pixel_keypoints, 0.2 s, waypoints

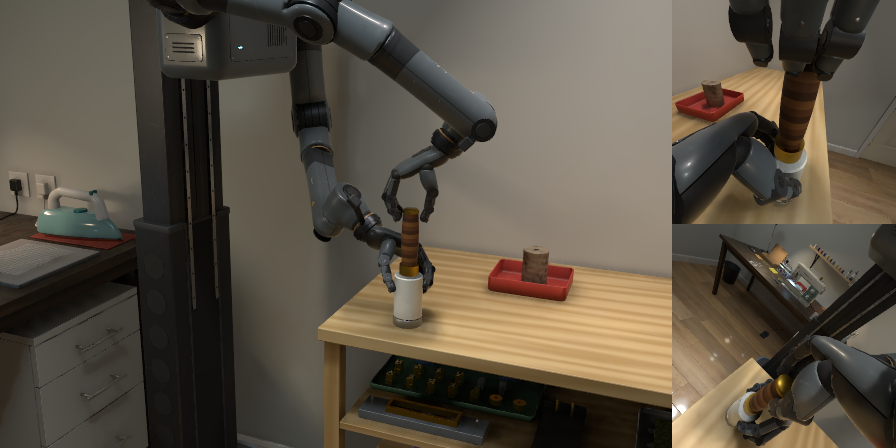R 143 -20 1426, -1 96 27, -98 -7 20, 34, tips 17 21 124, 26 72 125, 6 72 125, -15 72 121. L 141 119 1470, 10 89 -44, -99 4 -15, 48, tips 17 -15 123, 26 -79 125, 6 -81 125, -15 -73 121. Base. Camera 601, 0 -96 -28

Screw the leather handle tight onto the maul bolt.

R577391501585484501562482500t500506500i500496500m500495500r500496500 L562508500557590501583588499t502470493i500517497m500512497r498501499 B500500500
